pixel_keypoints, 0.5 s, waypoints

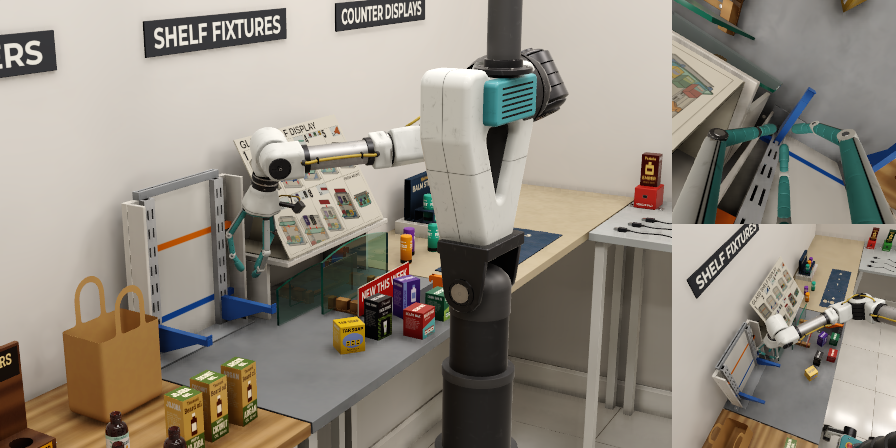R -189 99 2236, -17 88 43, -55 28 -79, 28, tips 0 -20 200, 17 10 199, -18 11 200. Base. Camera 837, -1 -96 -27

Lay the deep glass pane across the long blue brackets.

R451433508449503503438507511t500509497i491495497m511494496
